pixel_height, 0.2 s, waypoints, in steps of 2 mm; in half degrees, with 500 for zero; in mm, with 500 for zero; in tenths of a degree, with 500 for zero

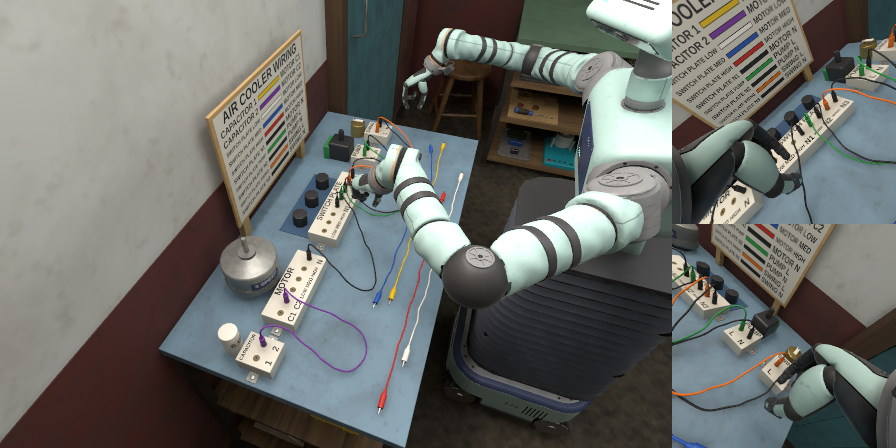R 229 680 1121, 4 97 -22, -97 9 22, 12, tips 12 22 104, 13 57 105, 6 36 62. L 65 680 699, 15 98 15, 87 -6 -48, 12, tips 12 -22 104, 13 -57 105, 5 -36 63. Base. Camera 1581, -1 74 68, 100 2 0

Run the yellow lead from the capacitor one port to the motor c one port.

R422109446516502494501t500500500i500500500m500500500 L372218446483497507501t500500500i500500500m500500499 B500499500
